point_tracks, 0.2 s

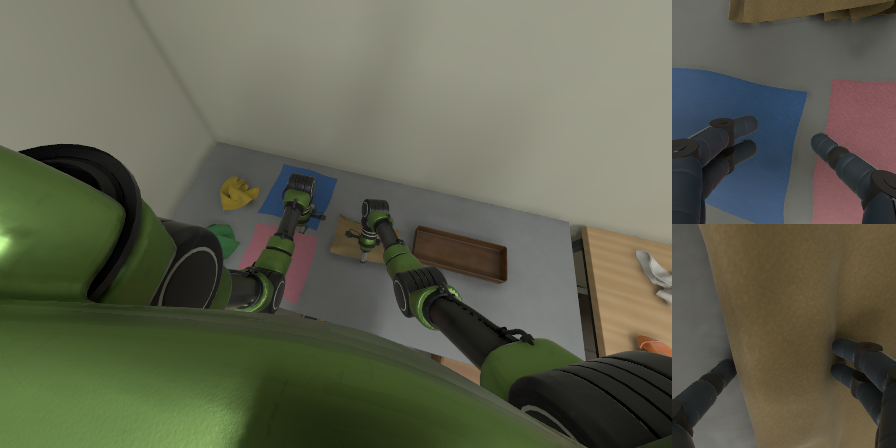R 117 106 1010, 0 41 91, 24 -89 40, 79, tips 0 -48 146, 12 48 147, -12 47 147. L -110 -18 992, 8 16 98, -29 95 -13, 45, tips 0 32 146, 12 -30 147, -12 -31 147. Base. Head 18 66. Camera 1784, 0 -41 -91
0: (366.8, 238.6, 0.901)
1: (361.1, 260.3, 0.990)
2: (365.7, 237.8, 1.030)
3: (0.000, -0.048, 0.146)
4: (0.012, 0.048, 0.147)
5: (-0.012, 0.047, 0.147)
10: (301.1, 212.6, 0.874)
11: (305.2, 226.2, 0.988)
12: (310.1, 211.0, 0.997)
13: (0.000, 0.032, 0.146)
14: (0.012, -0.030, 0.147)
15: (-0.012, -0.031, 0.147)
base: (0.000, 0.000, 0.000)
head: (0.310, 1.145)

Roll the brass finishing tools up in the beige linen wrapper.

0: (366.8, 238.6, 0.901)
1: (361.3, 259.2, 0.992)
2: (365.5, 238.8, 1.028)
3: (0.000, -0.043, 0.146)
4: (0.012, 0.043, 0.147)
5: (-0.012, 0.042, 0.147)
10: (301.1, 212.6, 0.874)
11: (305.2, 226.2, 0.988)
12: (310.1, 211.1, 0.996)
13: (0.000, 0.031, 0.145)
